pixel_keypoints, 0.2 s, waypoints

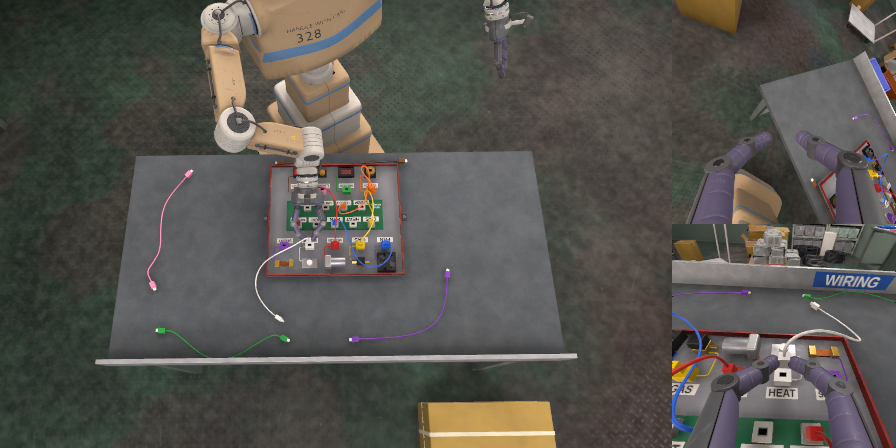R -79 36 1430, 1 97 23, -100 1 0, 8, tips 0 -13 146, 0 12 146. L 465 -433 1380, 29 76 58, -37 65 -66, 27, tips 0 22 146, 0 -22 147. Base. Camera 1437, 0 -34 -94

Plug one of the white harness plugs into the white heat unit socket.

R471458514476518512469518512t500512495i500481491 L660204500663275498665261502t500500500i500500500 B500500500
